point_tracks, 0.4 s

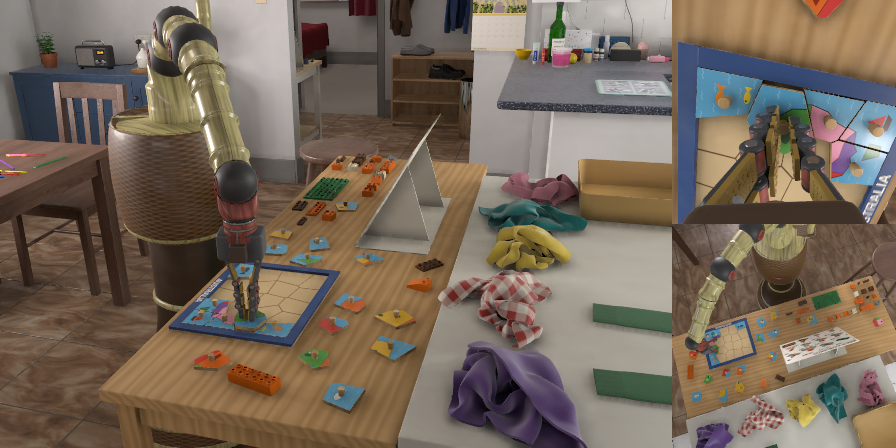R -183 176 1385, 3 92 38, -100 0 6, 9. Base. Camera 725, -3 -92 -38
0: (241.8, 255.5, 1.339)
1: (253.3, 308.0, 1.384)
2: (239.6, 307.9, 1.386)
base: (0.000, 0.000, 0.000)

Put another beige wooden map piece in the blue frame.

0: (241.6, 259.5, 1.340)
1: (251.0, 311.8, 1.386)
2: (241.4, 311.7, 1.387)
